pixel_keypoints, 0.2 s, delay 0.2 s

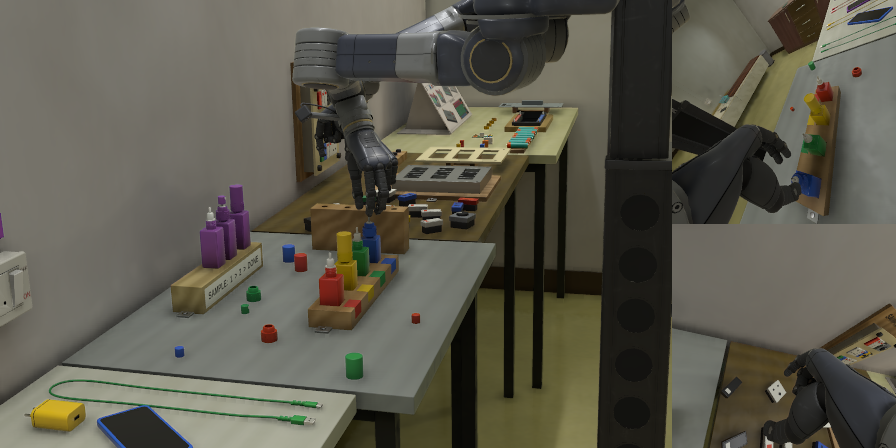R -2 -159 2150, 3 97 26, -69 -16 70, 47, tips 15 4 124, 15 89 125, 6 43 74, -10 40 66, -22 39 60. L 58 -35 1792, 3 96 27, -42 -23 88, 36, tips 18 -21 125, 24 -73 126, 6 -72 125, -10 -41 60, -21 -39 55. Base. Camera 576, -4 -96 -26

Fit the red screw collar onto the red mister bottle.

R496315500507396501489392499t500501500i500500500m500500500r500500500l500500500 L504367453492462449522468459t498500500i500499500m500499500r500500505l500500503 B500500500
